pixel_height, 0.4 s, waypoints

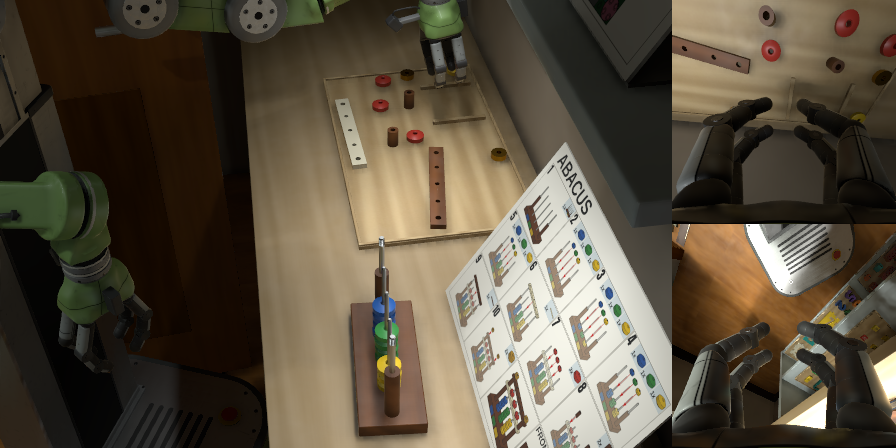R -337 918 800, 0 100 0, 69 0 72, 30, tips 18 -23 146, 18 23 147, -18 23 147, -18 -23 147. L 161 854 1364, 13 99 2, -20 1 98, 26, tips 18 21 147, 18 -21 147, -18 -21 147, -18 20 147. Base. Camera 982, -2 66 75, 100 4 0

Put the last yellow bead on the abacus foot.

R112345065500500500501t500499500i500501500m500501500r500499500 L454039103503458495501t500500500i500500500m500499500r500500500 B500500500
